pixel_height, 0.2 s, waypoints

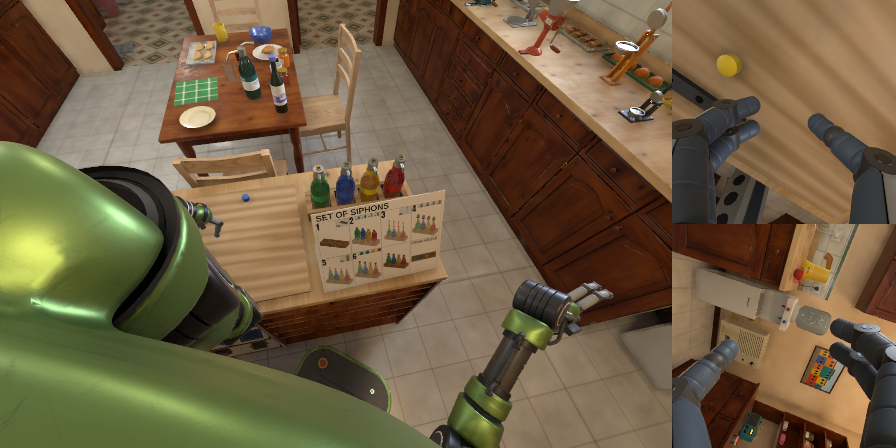R 607 636 164, 94 24 25, 12 -91 41, 80, tips 0 -49 145, 12 47 146, -12 48 146. L -427 759 416, -8 99 -8, 72 11 69, 42, tips 0 30 146, 12 -29 147, -12 -29 147. Base. Camera 885, 0 85 53, 100 0 0

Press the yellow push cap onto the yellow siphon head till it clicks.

R586305249500500500501t500499500i500500500m500501500 L191250096500503500499t500500500i500499500m500500500 B500500500
